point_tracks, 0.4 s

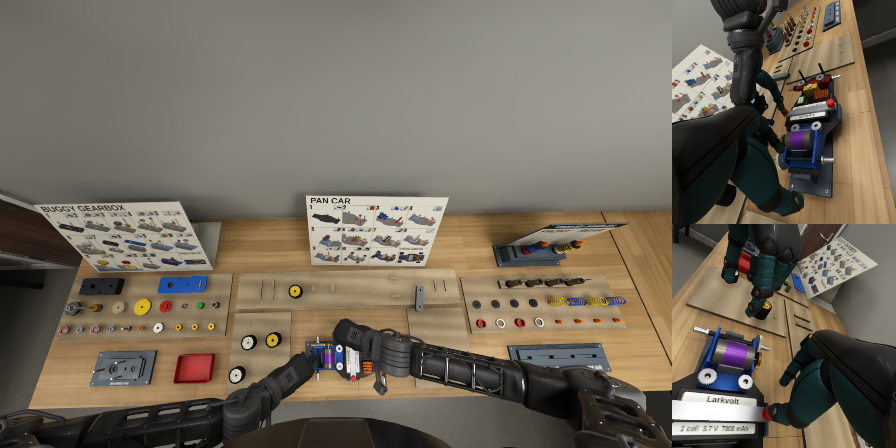R 31 341 734, 0 37 93, -92 -36 14, 14, tips 15 26 124, 15 67 126, 6 43 74, -10 41 66. L -93 407 674, 0 36 93, -82 54 -21, 37, tips 15 -11 124, 15 -83 125, 6 -44 74, -10 -40 66. Base. Head 0 69. Camera 887, 0 -36 -93
0: (347.2, 337.6, 0.622)
1: (350.5, 337.0, 0.731)
2: (340.1, 332.3, 0.736)
3: (0.015, 0.026, 0.124)
4: (0.015, 0.067, 0.126)
5: (0.006, 0.043, 0.074)
6: (-0.010, 0.041, 0.066)
10: (295.4, 378.6, 0.562)
11: (293.3, 375.0, 0.668)
12: (310.4, 361.6, 0.680)
13: (0.015, -0.011, 0.124)
14: (0.015, -0.083, 0.125)
15: (0.006, -0.044, 0.074)
16: (-0.010, -0.040, 0.066)
base: (0.000, 0.000, 0.000)
head: (-0.002, 1.201)

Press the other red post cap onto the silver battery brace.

0: (346.9, 337.3, 0.640)
1: (348.3, 336.0, 0.750)
2: (341.8, 333.0, 0.754)
3: (0.015, 0.027, 0.124)
4: (0.015, 0.068, 0.126)
6: (-0.010, 0.040, 0.065)
10: (295.3, 378.6, 0.562)
11: (293.3, 375.1, 0.668)
12: (310.3, 361.6, 0.680)
13: (0.015, -0.012, 0.124)
head: (-0.005, 1.201)
